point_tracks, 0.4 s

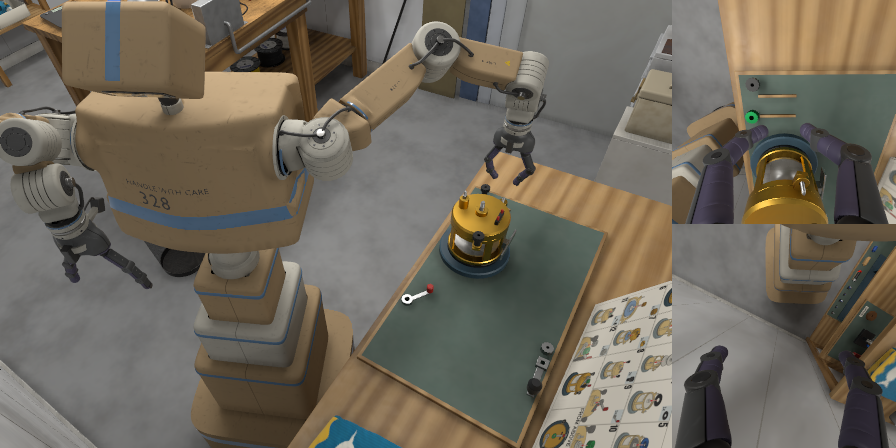R -423 104 922, 8 67 74, 98 6 -17, 126, tips 0 -74 146, 0 74 147. L 423 -117 1229, 8 68 73, 84 34 -41, 37, tips 0 27 146, 0 -26 147. Base. Camera 999, -8 -67 -74
0: (78.5, 236.9, 0.833)
1: (73.3, 275.7, 0.934)
2: (144.5, 281.8, 0.909)
3: (0.000, -0.074, 0.146)
4: (0.000, 0.074, 0.147)
10: (513.6, 137.1, 1.141)
11: (516.3, 179.4, 1.217)
12: (493.8, 172.5, 1.240)
13: (0.000, 0.027, 0.146)
14: (0.000, -0.026, 0.147)
base: (0.000, 0.000, 0.000)

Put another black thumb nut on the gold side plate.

0: (78.8, 236.9, 0.833)
1: (73.6, 275.6, 0.934)
2: (144.8, 281.8, 0.910)
10: (495.1, 139.6, 1.226)
11: (499.4, 176.3, 1.308)
12: (477.4, 174.9, 1.319)
